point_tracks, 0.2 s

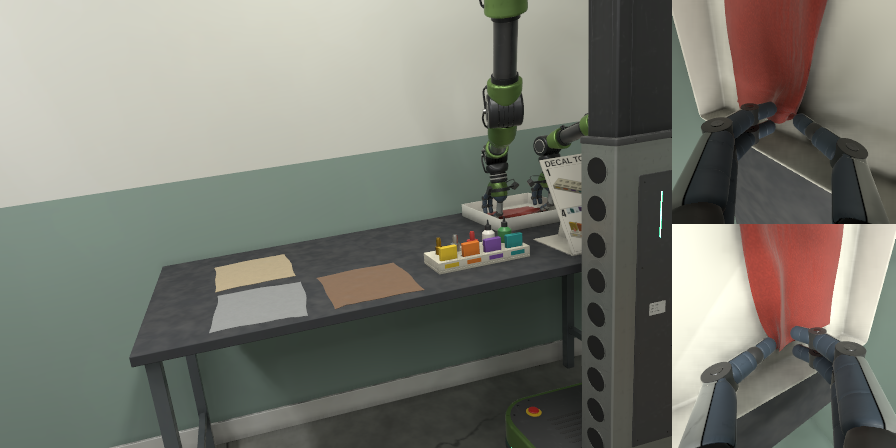R 781 -76 1919, -1 72 69, -25 -67 70, 16, tips 0 -18 145, 12 16 146, -12 16 146. L 580 -40 1879, 0 72 69, 25 67 -70, 18, tips 0 19 146, 12 -17 146, -12 -16 147. Base. Camera 1331, -12 -96 -25
0: (548.9, 178.4, 1.836)
1: (542.0, 206.1, 1.906)
2: (536.9, 200.0, 1.932)
3: (0.000, -0.018, 0.145)
4: (0.012, 0.016, 0.146)
5: (-0.012, 0.016, 0.146)
10: (497.2, 187.5, 1.796)
11: (492.3, 215.5, 1.866)
12: (487.5, 208.9, 1.893)
13: (0.000, 0.019, 0.146)
14: (0.012, -0.017, 0.146)
15: (-0.012, -0.016, 0.147)
base: (0.000, 0.000, 0.000)

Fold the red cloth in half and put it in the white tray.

0: (548.9, 178.5, 1.836)
1: (542.5, 206.7, 1.904)
2: (536.6, 199.6, 1.933)
3: (0.000, -0.020, 0.146)
4: (0.012, 0.019, 0.146)
5: (-0.012, 0.019, 0.146)
10: (497.2, 187.5, 1.796)
11: (492.6, 216.0, 1.864)
12: (487.2, 208.5, 1.893)
13: (0.000, 0.021, 0.146)
14: (0.012, -0.020, 0.147)
15: (-0.012, -0.019, 0.147)
